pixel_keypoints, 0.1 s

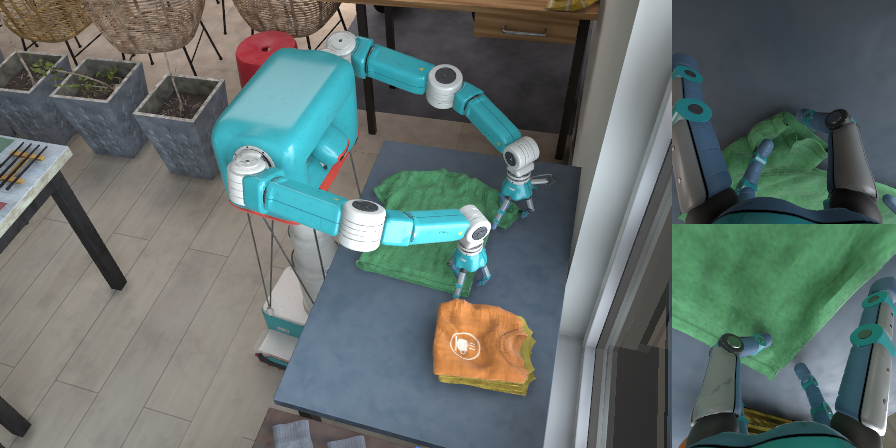R 344 141 1644, 12 66 74, 85 31 -42, 40, tips 0 -27 123, 96 0 108, 0 27 123, -90 0 114. L 504 -40 1781, 13 67 73, 68 48 -56, 40, tips 0 27 123, 96 0 108, 0 -27 123, -96 0 108. Base. Camera 1369, -12 -66 -74

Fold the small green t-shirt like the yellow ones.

R632536501618573502642586500i500500500m500500500r497500497 L680433501686487499667470502t500500500i500500501m500500500r500500500 B500500500
